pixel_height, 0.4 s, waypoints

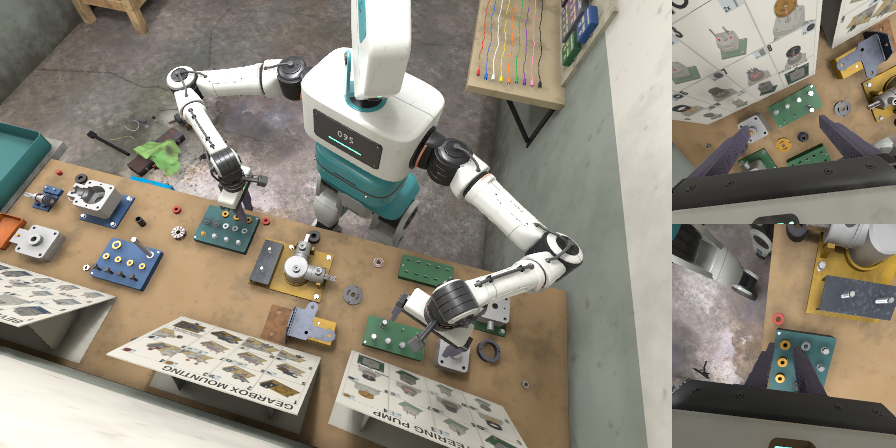R -262 1021 580, 0 100 0, -27 0 -96, 34. L 215 878 183, 0 100 0, -81 0 59, 128. Base. Camera 1090, 2 88 47, 100 -2 0

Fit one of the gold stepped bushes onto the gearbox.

R247218037501499501500 L420332213 B500500500
